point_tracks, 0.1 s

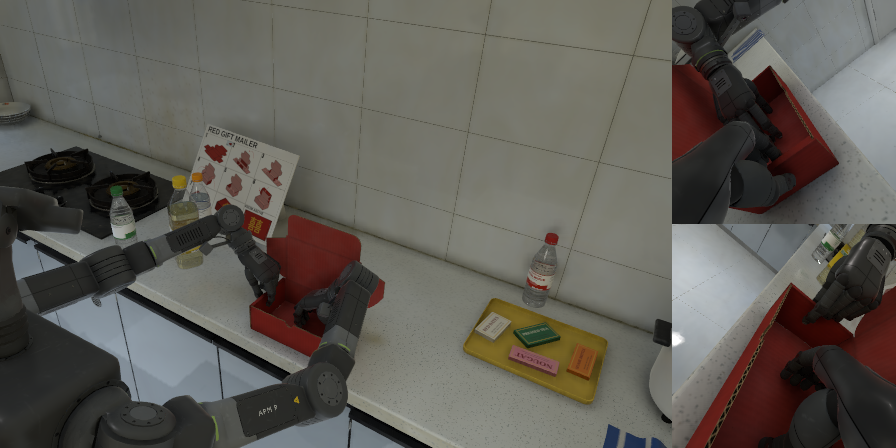R -54 263 1289, -5 85 52, -82 -33 47, 70, tips 14 5 125, 21 89 125, 4 89 125, -12 90 122, -28 92 108. L -188 194 1330, 1 88 47, -84 -24 48, 0, tips 17 -47 124, 16 -66 124, 7 -46 63, -10 -43 56, -22 -42 51. Base. Camera 1702, 4 -86 -51
0: (314.4, 291.2, 1.227)
1: (327.8, 337.0, 1.268)
2: (298.8, 321.6, 1.310)
3: (0.014, 0.005, 0.125)
4: (0.021, 0.089, 0.125)
5: (0.004, 0.089, 0.125)
6: (-0.012, 0.090, 0.122)
7: (-0.028, 0.092, 0.108)
10: (257.8, 258.7, 1.273)
11: (258.5, 297.4, 1.334)
12: (264.6, 299.9, 1.325)
13: (0.017, -0.047, 0.124)
14: (0.016, -0.066, 0.124)
15: (0.007, -0.046, 0.063)
16: (-0.010, -0.043, 0.056)
17: (-0.022, -0.042, 0.051)
base: (0.000, 0.000, 0.000)

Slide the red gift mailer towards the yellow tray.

0: (314.9, 291.8, 1.229)
1: (328.3, 337.6, 1.271)
2: (299.0, 322.0, 1.313)
3: (0.014, 0.004, 0.124)
4: (0.021, 0.089, 0.126)
7: (-0.028, 0.092, 0.109)
10: (258.3, 258.6, 1.275)
11: (259.0, 297.3, 1.336)
12: (265.0, 299.7, 1.326)
13: (0.017, -0.064, 0.117)
14: (0.017, -0.056, 0.121)
15: (0.007, -0.044, 0.063)
16: (-0.010, -0.043, 0.055)
